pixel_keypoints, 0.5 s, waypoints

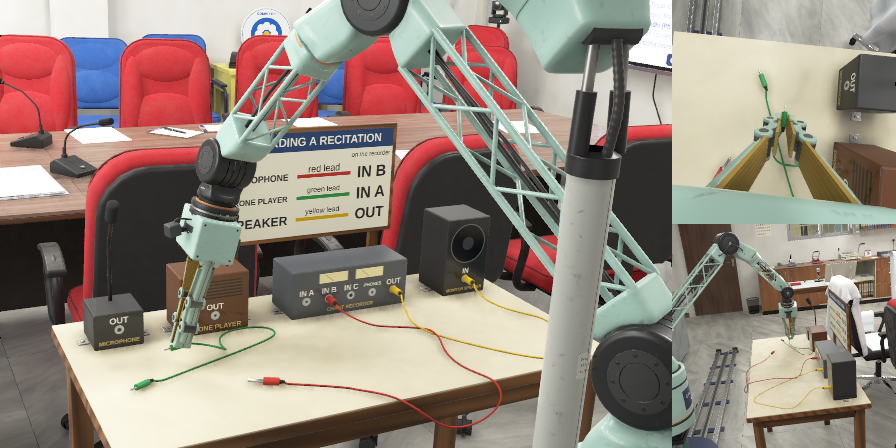R -291 209 1693, -27 95 18, -41 -28 87, 10. Base. Camera 780, 5 -95 -29

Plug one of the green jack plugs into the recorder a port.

R418557531405642543408637538 B500500500
